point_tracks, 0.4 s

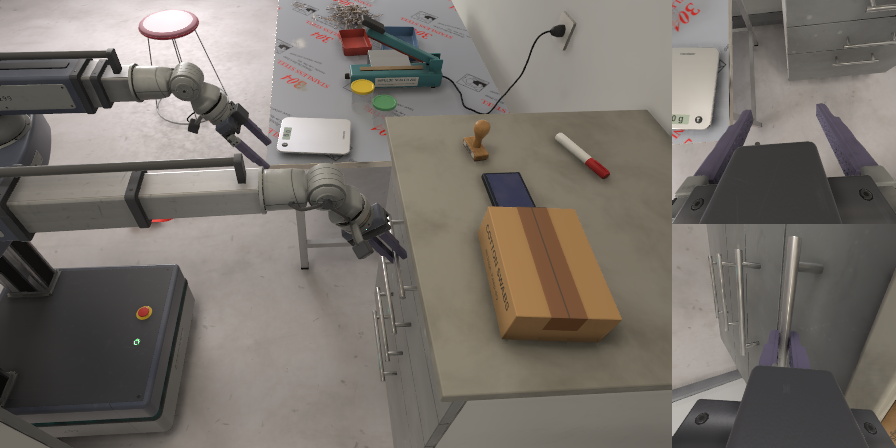R 120 61 859, 57 51 65, 82 -40 -41, 12. L -172 -173 1055, 57 51 65, 5 76 -65, 80. Camera 1486, 1 -65 -76
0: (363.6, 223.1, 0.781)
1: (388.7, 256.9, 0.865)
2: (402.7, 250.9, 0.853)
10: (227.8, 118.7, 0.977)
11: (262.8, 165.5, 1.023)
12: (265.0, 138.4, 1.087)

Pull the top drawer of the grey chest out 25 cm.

0: (353.5, 223.6, 0.781)
1: (382.0, 256.3, 0.863)
2: (390.8, 252.5, 0.855)
10: (227.9, 118.8, 0.978)
11: (263.0, 165.5, 1.023)
12: (265.2, 138.4, 1.087)
